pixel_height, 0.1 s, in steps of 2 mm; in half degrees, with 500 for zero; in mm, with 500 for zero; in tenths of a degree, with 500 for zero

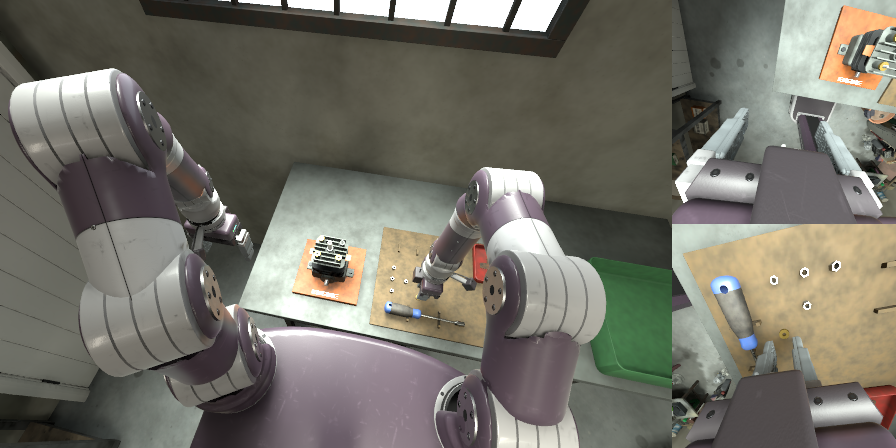R 249 858 332, -1 100 0, 20 1 98, 25. L -251 638 348, 0 100 -1, 98 0 -20, 94. Base. Camera 1722, 0 84 55, 100 0 0

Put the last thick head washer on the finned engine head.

R421292427501500499500 L226249542 B500500500
